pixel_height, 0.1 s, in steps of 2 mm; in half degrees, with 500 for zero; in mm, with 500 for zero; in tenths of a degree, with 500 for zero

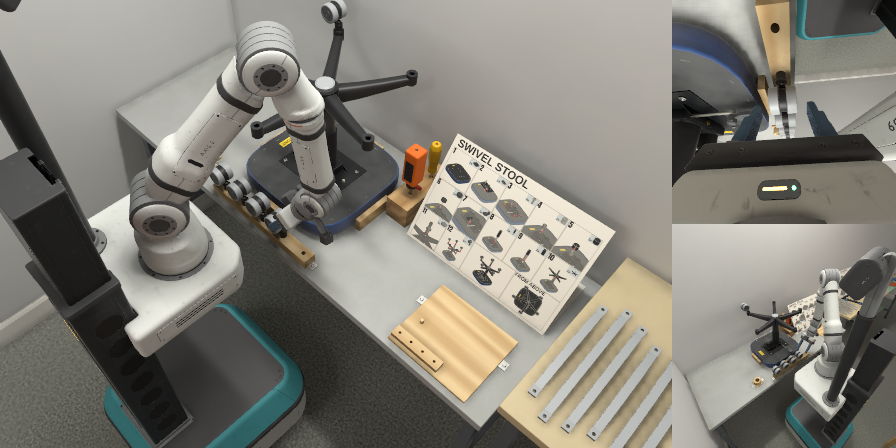R -123 1168 935, -42 82 40, -70 -1 -71, 64. Base. Camera 1965, 0 79 62, 100 0 0

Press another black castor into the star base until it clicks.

R284217399500500500500 B500500500
